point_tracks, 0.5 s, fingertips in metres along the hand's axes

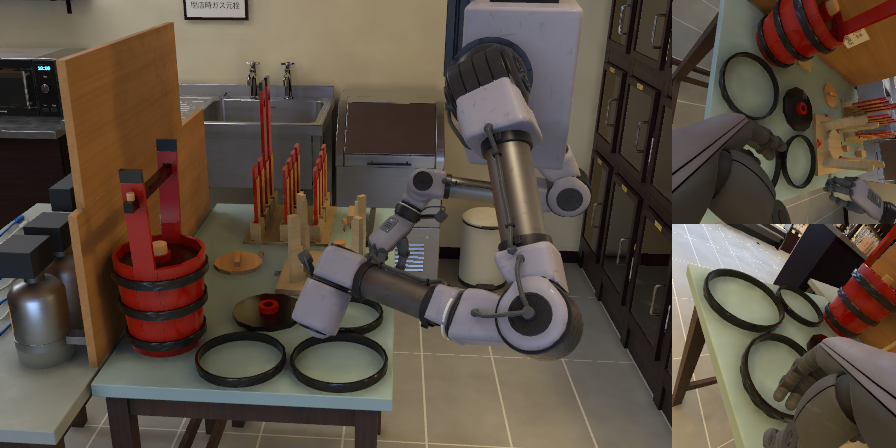R 126 120 1674, 2 93 38, -84 22 -49, 27, tips 15 26 124, 22 68 125, 5 68 125, -11 40 66, -27 38 59. L 3 119 1289, 52 -23 82, 66 -50 -56, 96, tips 15 12 123, 26 -105 124, 5 -106 125, -16 -106 122, -40 -102 103. Base. Camera 795, 0 -93 -37
0: (389.3, 227.0, 1.629)
1: (397.3, 272.0, 1.685)
2: (380.9, 277.2, 1.662)
3 thumb: (0.015, 0.026, 0.124)
4 index: (0.022, 0.068, 0.125)
5 middle: (0.005, 0.068, 0.125)
6 ring: (-0.011, 0.040, 0.066)
7 little: (-0.027, 0.038, 0.059)
10: (298.7, 311.9, 1.190)
11: (358.5, 274.7, 1.256)
12: (315.8, 303.7, 1.321)
13 thumb: (0.015, 0.012, 0.123)
14 index: (0.026, -0.105, 0.124)
15 middle: (0.005, -0.106, 0.125)
16 ring: (-0.016, -0.106, 0.122)
17 little: (-0.040, -0.102, 0.103)
base: (0.000, 0.000, 0.000)

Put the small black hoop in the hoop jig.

0: (388.8, 227.0, 1.629)
1: (396.8, 271.9, 1.686)
2: (380.3, 277.2, 1.662)
3 thumb: (0.015, 0.025, 0.125)
7 little: (-0.027, 0.038, 0.060)
10: (298.2, 311.6, 1.190)
11: (358.0, 274.5, 1.256)
12: (315.3, 303.5, 1.321)
base: (0.064, 0.114, -0.058)
